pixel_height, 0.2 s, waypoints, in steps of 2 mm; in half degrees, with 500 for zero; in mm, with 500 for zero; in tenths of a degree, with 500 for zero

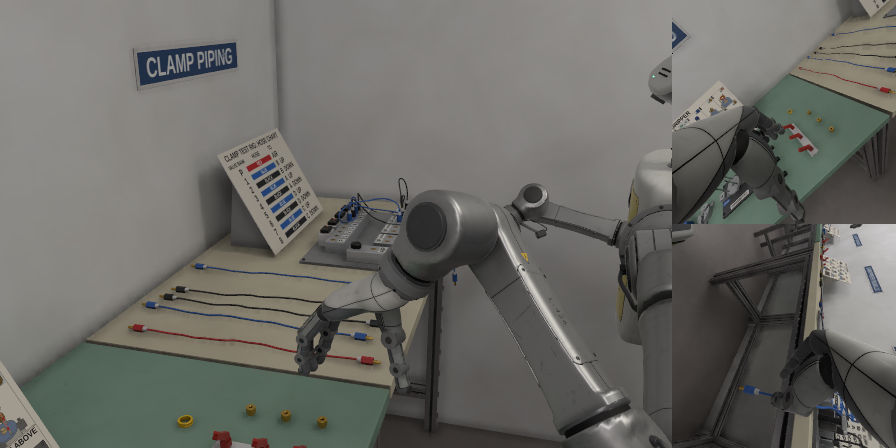R 366 646 1637, -54 72 43, -62 0 -78, 12, tips 15 31 135, 16 71 136, 7 47 80, -11 43 71. L 24 417 679, 0 100 0, 89 0 -45, 104, tips 9 10 133, 25 -112 135, 7 -113 135, -11 -113 131. Base. Camera 1469, 0 32 95, 100 1 0

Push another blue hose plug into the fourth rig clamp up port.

R466263397497497496501t500500500i500500500m500500500r500500500 L358367526500500500500 B500500500
